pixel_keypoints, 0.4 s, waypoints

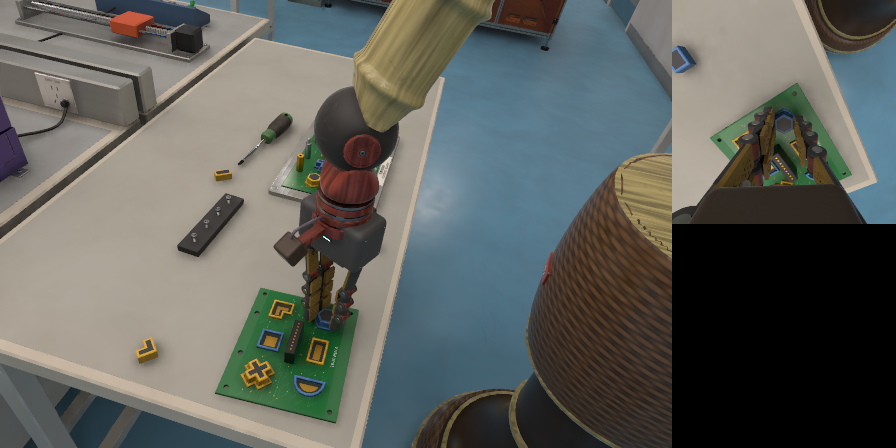R -11 117 636, -11 75 65, 75 49 -44, 23. Camera 531, 11 -75 -65

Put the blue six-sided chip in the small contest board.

R501534504476611508507647498
